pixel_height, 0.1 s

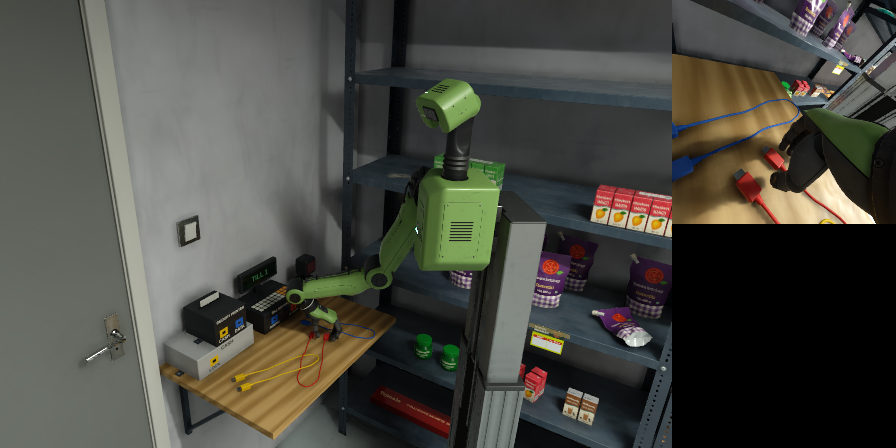R -26 1033 1500, -2 100 5, 99 2 11, 35, tips 15 22 124, 21 72 125, 4 72 125, -12 73 122. Base. Camera 1057, 0 38 93, 100 -1 0

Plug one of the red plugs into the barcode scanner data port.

R325335016500501497491t500505500i500495500m500495500r500495500 B500500500
